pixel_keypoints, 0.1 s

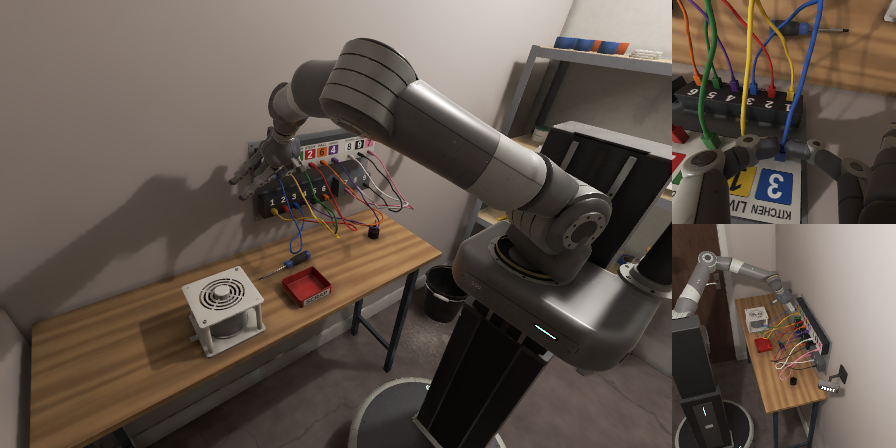R -187 -144 997, -28 50 82, -77 39 -50, 5, tips 0 -17 158, 30 126 156, 0 11 158, -30 125 157. Base. Camera 1562, 7 -83 -55

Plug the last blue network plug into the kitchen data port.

R444389506440428502436430507t500506498i500500500m500496499r500502499 B500500500
